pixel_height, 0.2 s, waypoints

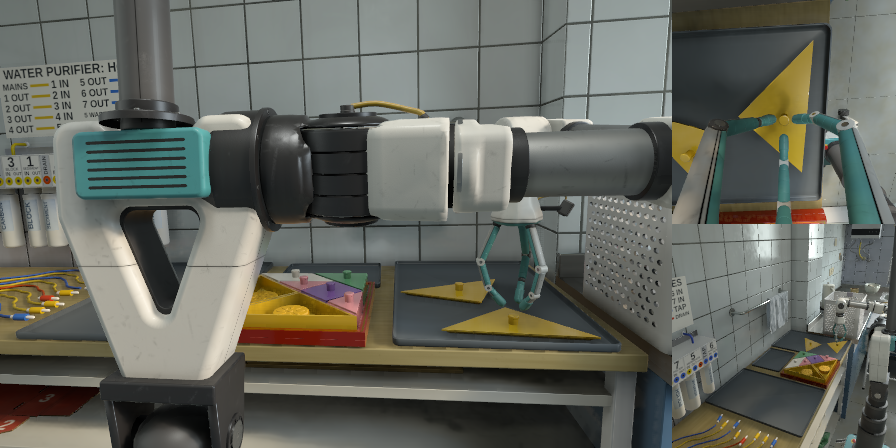R 319 265 731, 0 100 0, -66 0 -75, 28, tips 0 -21 200, 18 10 199, -18 10 199. Base. Camera 324, -1 15 99, 100 4 0

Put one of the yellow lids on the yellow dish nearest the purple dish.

R513316027500500500501t500500500i501500500m500500500 B500500500
